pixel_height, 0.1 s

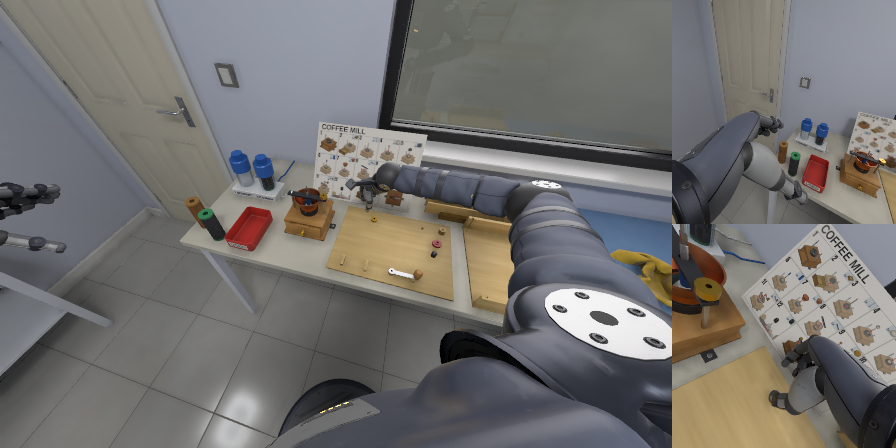R 107 565 593, 0 100 0, -21 0 98, 26, tips 15 19 124, 15 75 126, 7 44 74, -10 40 66, -21 39 60. L -470 272 251, 53 65 54, 50 28 -82, 96, tips 15 12 123, 21 -106 124, 4 -106 125, -13 -107 122, -28 -104 102. Base. Head -24 49. Camera 673, 0 75 66, 100 0 0

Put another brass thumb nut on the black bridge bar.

R374206085500496500501t500500500i500500500m500500500r500500499l500500500 L051216401 B500500500
